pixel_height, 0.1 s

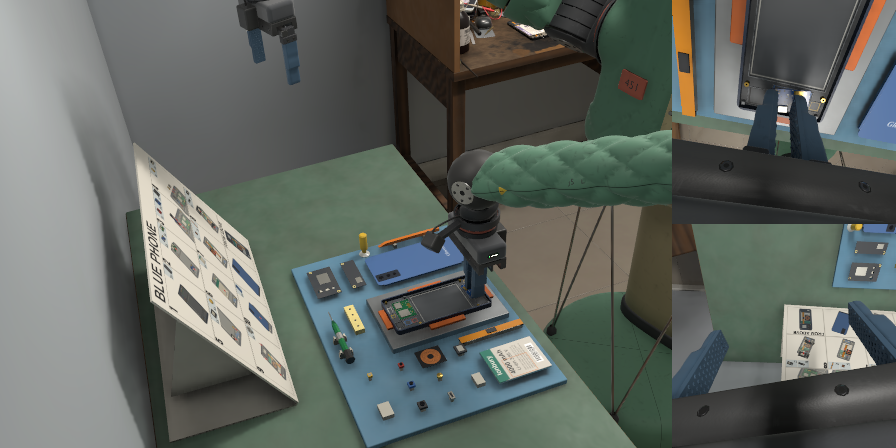R -153 486 1115, 0 100 0, 55 0 -84, 110. L 148 790 860, -1 100 0, -30 0 95, 13. Camera 829, -6 60 80, 99 10 0

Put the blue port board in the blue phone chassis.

R274065343500500500500 L474287035500500500500
